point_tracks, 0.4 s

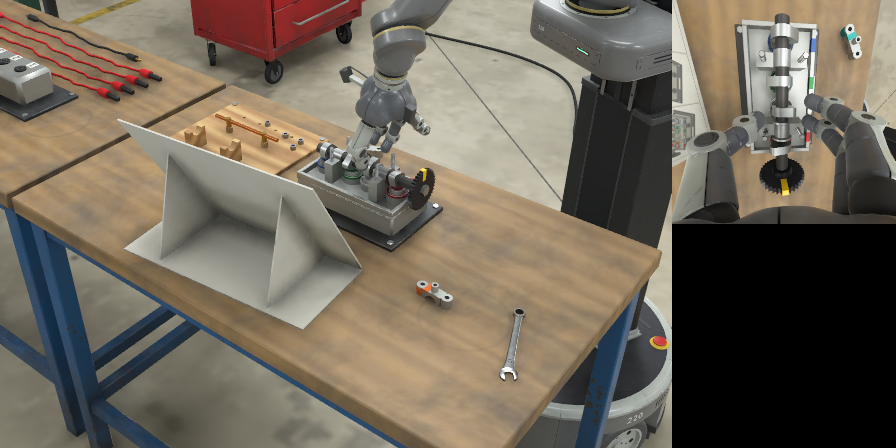R 75 -139 1666, -11 66 74, 66 -51 55, 49, tips 0 -37 176, 30 35 178, 0 35 178, -30 118 162. Base. Camera 1803, -1 -81 -58
0: (383.3, 103.7, 1.576)
1: (362.7, 159.5, 1.647)
2: (385.3, 142.8, 1.685)
3: (0.000, -0.037, 0.176)
4: (0.030, 0.035, 0.178)
5: (0.000, 0.035, 0.178)
6: (-0.030, 0.118, 0.162)
base: (0.000, 0.000, 0.000)

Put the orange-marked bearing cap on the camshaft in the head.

0: (383.0, 102.0, 1.575)
1: (362.5, 157.8, 1.646)
2: (384.8, 141.3, 1.683)
4: (0.030, 0.034, 0.178)
6: (-0.030, 0.121, 0.160)
